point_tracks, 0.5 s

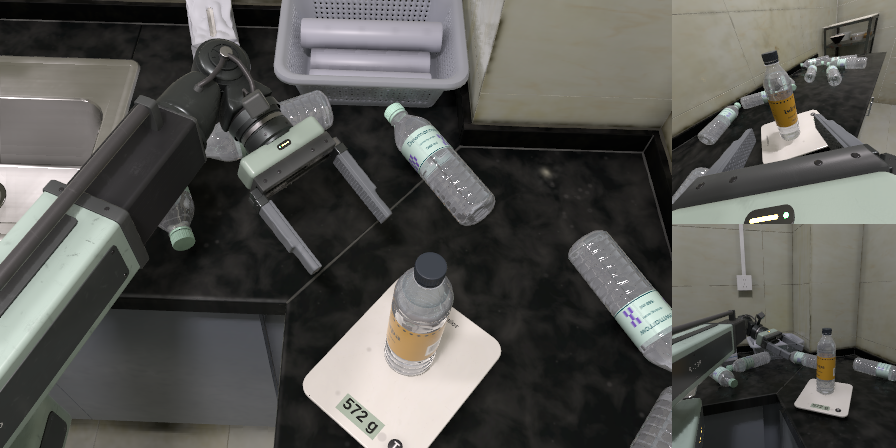R 13 15 786, 61 78 -11, -76 54 -36, 100. Camera 820, 1 -55 -84
0: (284.9, 157.8, 0.799)
1: (382.4, 208.4, 0.808)
2: (306.9, 263.8, 0.765)

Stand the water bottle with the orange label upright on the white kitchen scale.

0: (281.2, 155.3, 0.802)
1: (378.2, 205.9, 0.811)
2: (302.7, 260.7, 0.768)
